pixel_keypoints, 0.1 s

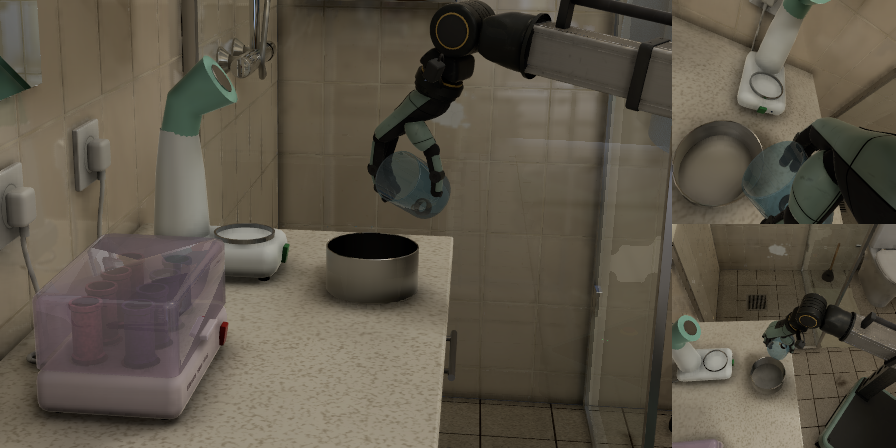R 101 -47 1533, 17 97 16, -82 5 57, 62, tips 16 7 124, 21 82 125, 4 84 125, -13 86 122. Camera 505, 1 -96 -28

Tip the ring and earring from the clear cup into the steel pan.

R557319499594445503552450497t500515500i500491499m500494499r500499500
